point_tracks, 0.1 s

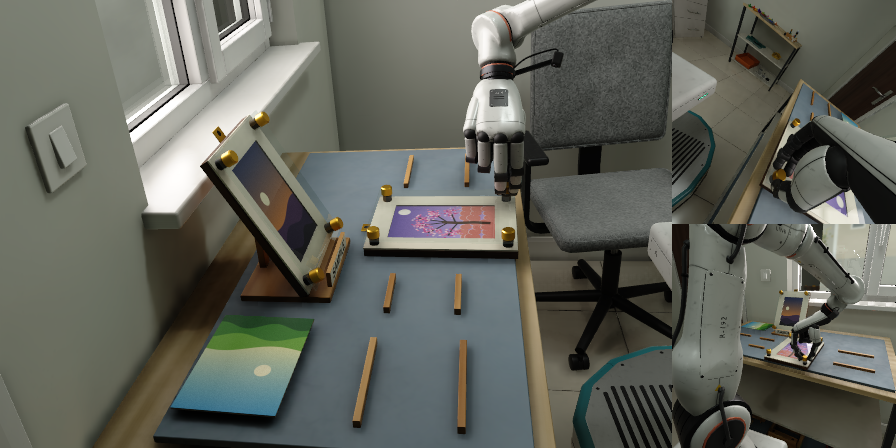R 331 -82 1289, 10 87 48, -21 49 -85, 14, tips 21 48 176, 34 84 178, 9 84 177, -14 57 91, -30 56 82. Base. Camera 632, -10 -88 -47
0: (507.4, 122.5, 1.231)
1: (505.8, 177.2, 1.303)
2: (505.9, 184.8, 1.274)
3: (0.021, 0.048, 0.176)
4: (0.034, 0.084, 0.178)
5: (0.009, 0.084, 0.177)
6: (-0.014, 0.057, 0.091)
7: (-0.030, 0.056, 0.082)
base: (0.000, 0.000, 0.000)

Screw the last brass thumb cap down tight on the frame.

0: (507.4, 122.9, 1.231)
1: (506.4, 179.1, 1.297)
2: (505.6, 183.6, 1.280)
3: (0.022, 0.056, 0.174)
4: (0.033, 0.080, 0.177)
5: (0.009, 0.079, 0.177)
6: (-0.014, 0.057, 0.087)
7: (-0.029, 0.057, 0.079)
